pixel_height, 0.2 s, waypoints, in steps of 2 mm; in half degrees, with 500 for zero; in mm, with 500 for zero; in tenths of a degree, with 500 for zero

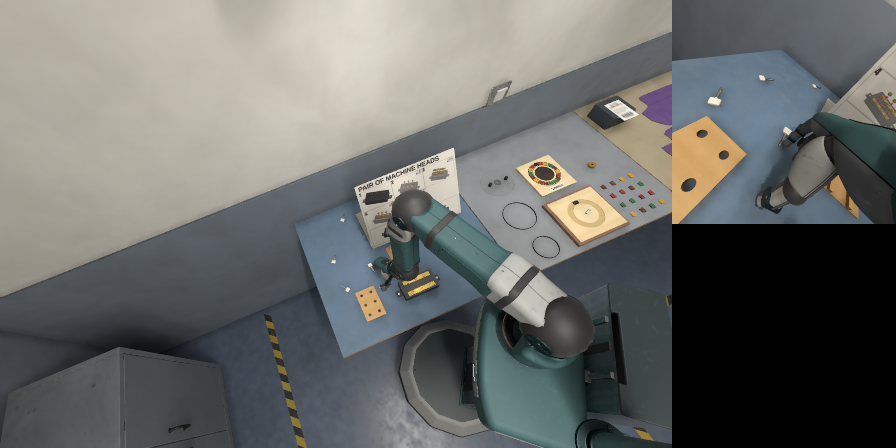R 23 1184 412, -7 98 -17, -48 12 87, 51, tips 15 2 125, 15 91 126, 6 44 74. Base. Camera 1205, -12 87 49, 99 13 0

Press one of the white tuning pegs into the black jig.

R379273018500501500490t501507494i500489485m500500500 B500500500
